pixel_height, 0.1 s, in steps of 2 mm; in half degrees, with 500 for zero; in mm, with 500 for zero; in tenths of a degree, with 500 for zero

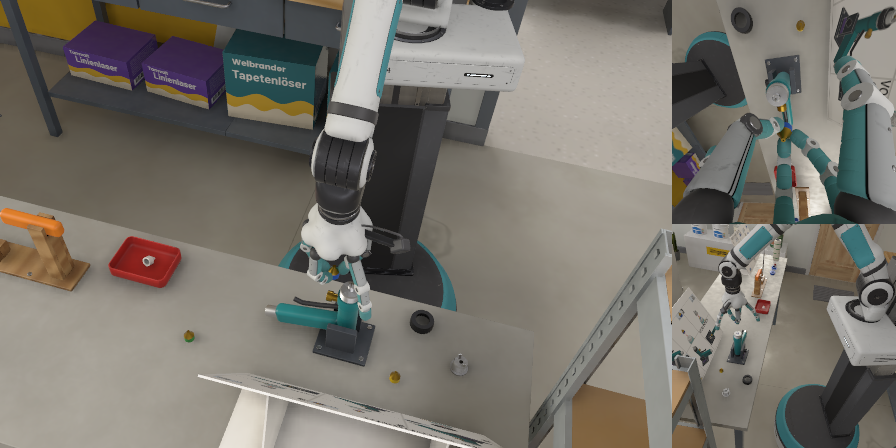R 41 761 604, 1 100 8, -97 3 -23, 13, tips 0 -14 147, 89 -29 145, 9 13 147, -9 12 146, -90 -29 145. Base. Camera 1779, 4 73 68, 100 -6 0

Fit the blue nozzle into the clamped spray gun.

R349270505501493499487t500509495i501500500m496493496r503495497l499500500
